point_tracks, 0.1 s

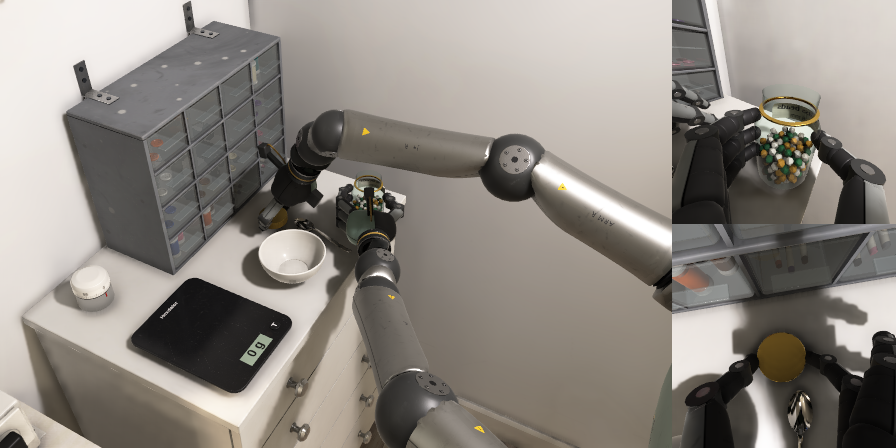R -118 -20 1282, -38 51 77, 55 -55 63, 48, tips 0 -37 145, 23 97 134, 0 29 146, -23 97 134. L 61 -48 1277, -4 -55 84, 100 -3 3, 57, tips 0 41 145, 23 -34 146, 0 -34 146, -23 -35 147. Camera 845, 0 -76 -65
0: (295.6, 179.2, 1.189)
1: (264.8, 222.4, 1.260)
2: (285.7, 203.8, 1.303)
3: (0.000, -0.037, 0.145)
4: (0.023, 0.097, 0.134)
5: (0.000, 0.029, 0.146)
6: (-0.023, 0.097, 0.134)
10: (370.9, 232.5, 1.177)
11: (385.4, 198.1, 1.278)
12: (346.3, 199.1, 1.276)
13: (0.000, 0.041, 0.145)
14: (0.023, -0.034, 0.146)
15: (0.000, -0.034, 0.146)
16: (-0.023, -0.035, 0.147)

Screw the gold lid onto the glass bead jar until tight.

0: (297.7, 172.3, 1.175)
1: (268.9, 214.3, 1.251)
2: (285.4, 199.7, 1.285)
3: (0.000, -0.009, 0.137)
4: (0.023, 0.090, 0.139)
5: (0.000, -0.009, 0.130)
6: (-0.023, 0.090, 0.139)
10: (371.9, 230.7, 1.166)
11: (382.1, 196.2, 1.267)
12: (350.4, 197.2, 1.265)
13: (0.000, 0.013, 0.138)
14: (0.023, -0.018, 0.143)
15: (0.000, -0.018, 0.143)
16: (-0.023, -0.018, 0.144)
